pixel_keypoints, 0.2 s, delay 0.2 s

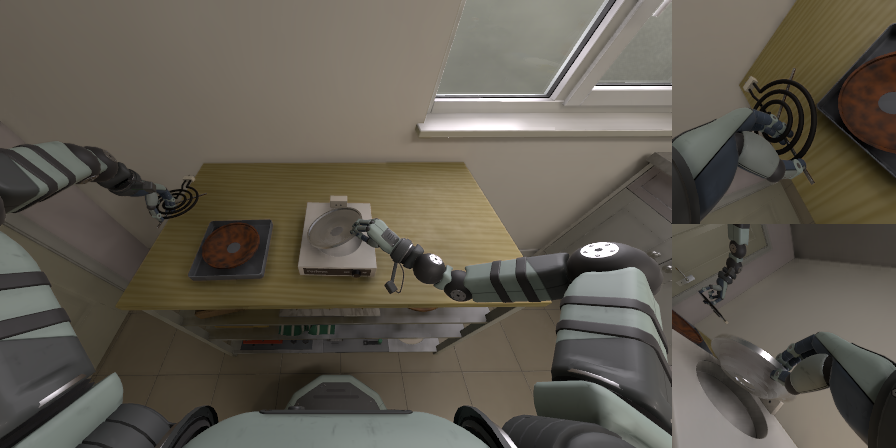R 53 22 606, -65 -7 76, -42 -80 -43, 0, tips 13 36 103, 19 44 104, 5 44 104, -8 36 47. L -480 -29 631, 1 83 56, 6 56 -83, 32, tips 12 -16 104, 20 -60 106, 5 -60 105, -8 -34 54. Base. Head 0 50. Camera 607, 0 -64 -77

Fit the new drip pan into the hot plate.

R554529539522530538518521541t500500499i500501500m501500500r500500500 L309423498325489505334477494t500498500i500502500m500501500r500500500 B500500500
